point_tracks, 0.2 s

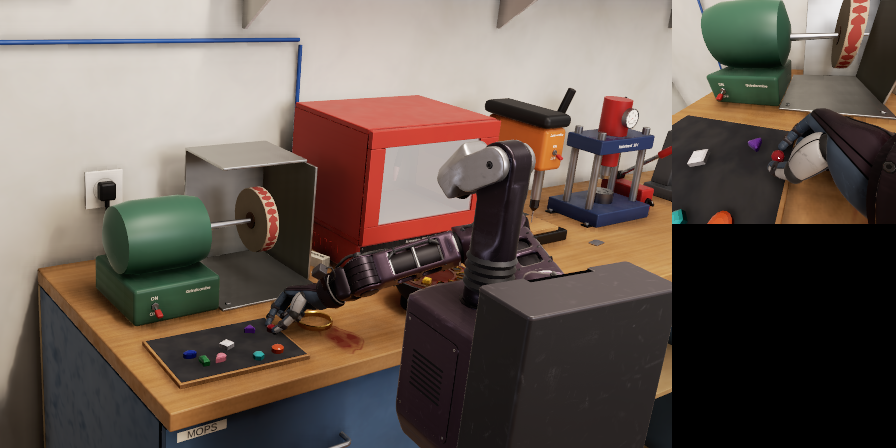R -117 189 1598, -65 76 -8, -48 -32 82, 9, tips 13 24 105, 13 55 105, 6 36 62, -9 34 55, -18 33 50. Base. Camera 733, 8 -94 -33
0: (314.0, 274.9, 1.607)
1: (275.7, 327.2, 1.586)
2: (269.2, 320.7, 1.610)
3: (0.013, 0.024, 0.105)
4: (0.013, 0.055, 0.105)
5: (0.006, 0.036, 0.062)
6: (-0.009, 0.034, 0.055)
7: (-0.018, 0.033, 0.050)
base: (0.000, 0.000, 0.000)

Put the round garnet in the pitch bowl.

0: (314.0, 275.1, 1.607)
1: (275.1, 326.8, 1.589)
2: (269.8, 321.5, 1.608)
3: (0.012, 0.028, 0.105)
4: (0.013, 0.051, 0.105)
7: (-0.018, 0.033, 0.049)
